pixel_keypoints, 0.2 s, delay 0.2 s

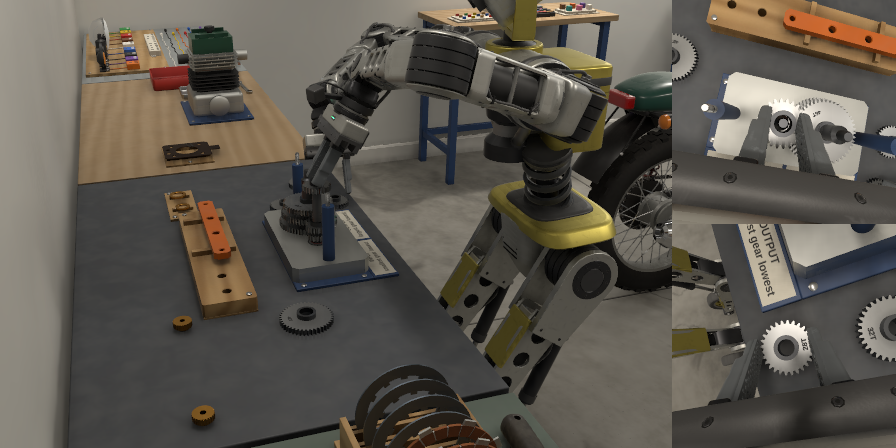R -2 -75 1618, 11 99 -9, -98 10 -17, 46. L -34 -86 1336, -47 85 23, -29 -40 87, 25. Base. Camera 648, -1 -91 -42

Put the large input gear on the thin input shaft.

R492371502504451500492453504 L511351505479435496481441513
